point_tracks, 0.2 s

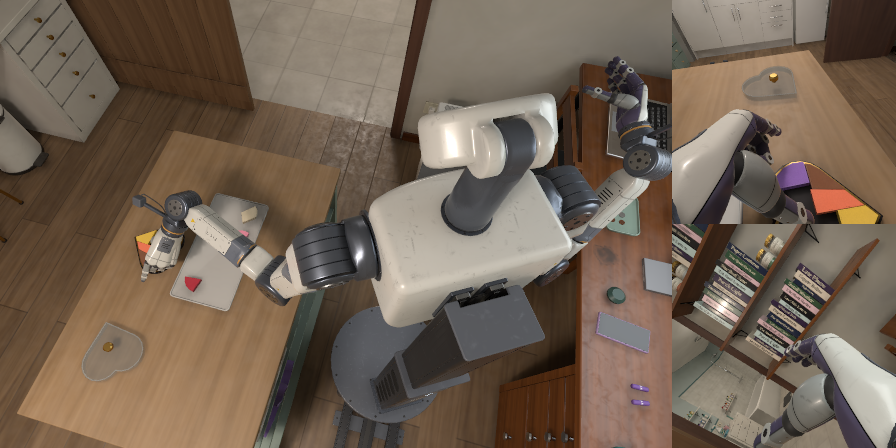R 603 -334 950, -69 -69 24, 73 -63 28, 96, tips 15 -12 123, 21 106 124, 4 106 125, -13 107 122, -28 104 102. L -520 101 1181, -53 32 79, 14 -88 45, 70, tips 15 12 123, 15 -103 125, 6 -43 74, -10 -40 66, -22 -39 60. Base. Camera 1164, 1 -45 -90
0: (647.4, 108.3, 0.922)
1: (587.4, 89.0, 0.934)
2: (615.4, 62.0, 0.967)
3: (0.015, -0.012, 0.123)
4: (0.021, 0.106, 0.124)
5: (0.004, 0.106, 0.125)
6: (-0.013, 0.107, 0.122)
7: (-0.028, 0.104, 0.102)
10: (158.2, 247.2, 1.086)
11: (155.1, 244.2, 1.201)
12: (144.4, 273.8, 1.160)
13: (0.015, 0.012, 0.123)
14: (0.015, -0.103, 0.125)
15: (0.006, -0.043, 0.074)
16: (-0.010, -0.040, 0.066)
17: (-0.022, -0.039, 0.060)
base: (0.000, 0.000, 0.000)

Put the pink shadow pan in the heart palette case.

0: (647.4, 108.3, 0.922)
1: (587.5, 89.0, 0.934)
2: (615.4, 62.0, 0.967)
10: (162.5, 247.7, 1.084)
11: (162.5, 246.3, 1.199)
12: (151.3, 267.6, 1.170)
13: (0.015, -0.006, 0.120)
14: (0.015, -0.091, 0.125)
17: (-0.021, -0.039, 0.060)
